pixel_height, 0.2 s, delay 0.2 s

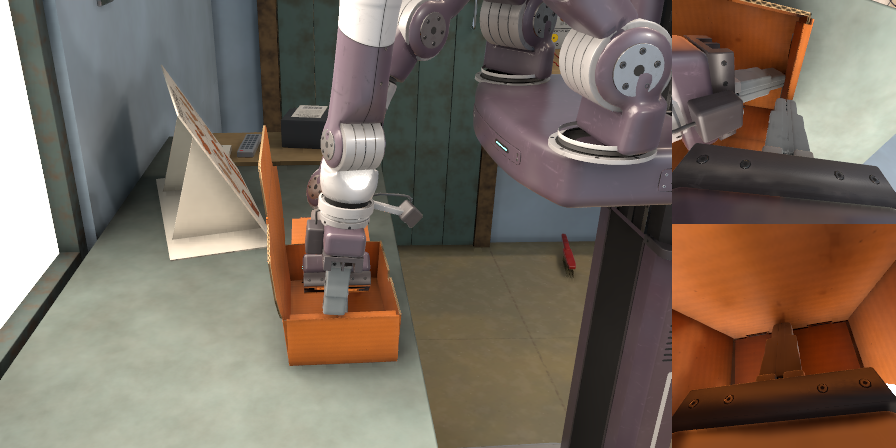R 0 553 799, 3 73 -68, 100 0 5, 0. L -6 481 780, -11 99 -2, 6 -2 -100, 0. Base. Camera 574, 0 42 91, 100 1 0

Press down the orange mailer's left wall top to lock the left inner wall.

R340344015501500500500 L334310082500500500505 B500500500
